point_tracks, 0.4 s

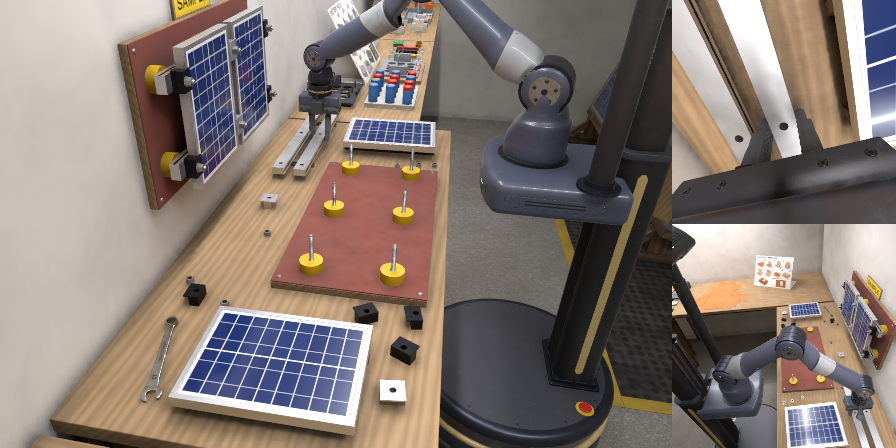R -45 -253 1527, -1 85 52, 98 11 -16, 30. Base. Camera 604, 1 -86 -52
0: (319.0, 93.1, 1.464)
1: (310.7, 133.5, 1.531)
2: (327.7, 135.0, 1.523)
base: (0.000, 0.000, 0.000)

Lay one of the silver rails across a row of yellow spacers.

0: (320.7, 77.1, 1.429)
1: (313.4, 119.3, 1.495)
2: (328.0, 120.5, 1.489)
